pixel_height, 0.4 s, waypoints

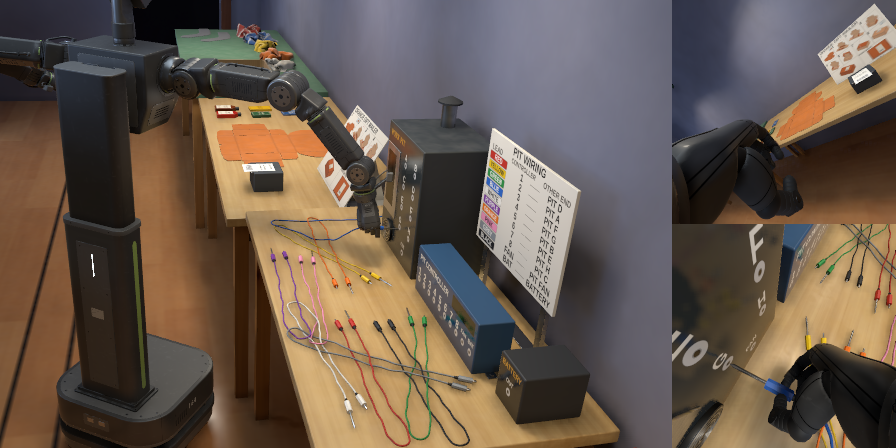R 165 895 1911, 18 79 59, 14 57 -81, 2, tips 15 28 90, 16 47 91, 5 38 53, -8 36 47, -19 35 42. L -866 746 2509, 25 94 24, -69 35 -64, 13, tips 14 -21 91, 14 -58 91, 5 -37 62, -9 -34 56, -18 -33 50. Base. Camera 994, 2 42 91, 100 -5 0

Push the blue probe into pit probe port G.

R372229098500500500498t501507497i502492495m500500499r500500501l500500500 L078104247500500500501t500500500i500500500m500500500r500500499l500501499 B500500500
